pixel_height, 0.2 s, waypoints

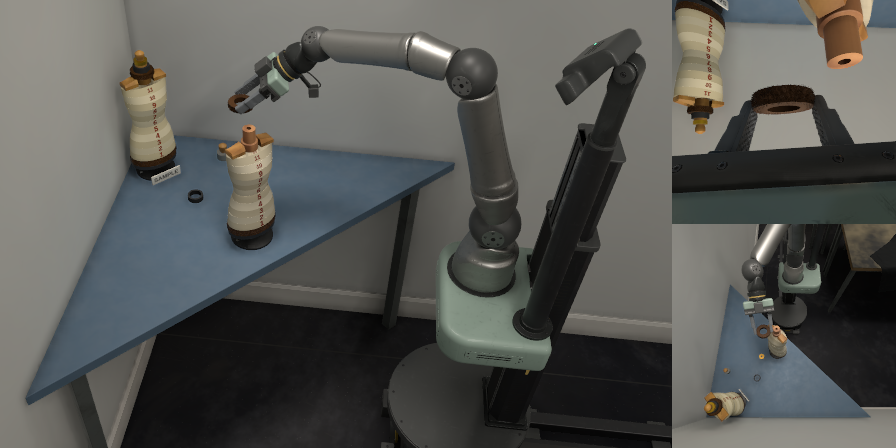R -162 984 1427, -76 64 -8, 11 0 -99, 55. Base. Camera 1364, 4 69 72, 100 -6 0

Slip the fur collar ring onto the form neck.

R246107386500502500497 B500500500
